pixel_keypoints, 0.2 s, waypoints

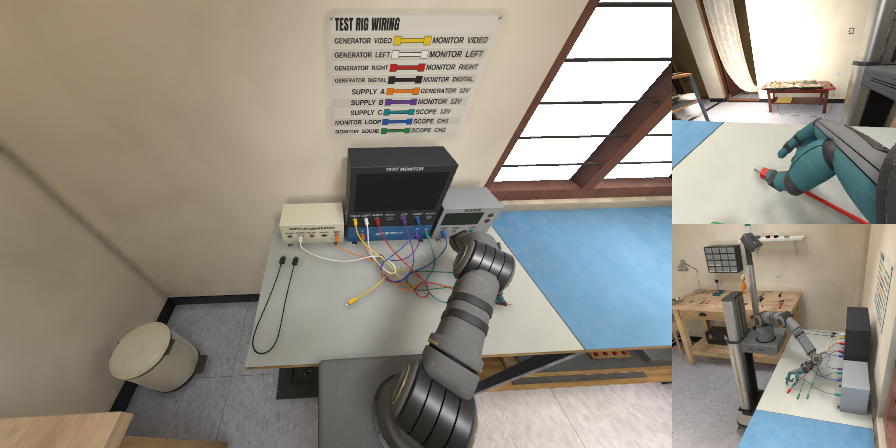R 536 236 724, 72 58 38, -19 69 -70, 10, tips 13 24 104, 13 57 104, 5 36 61. Base. Head -3 45. Camera 718, 0 -71 -71

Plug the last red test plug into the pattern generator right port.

R648585516662604517666621509t499496501i499503501m500501501 B500499500 E499500
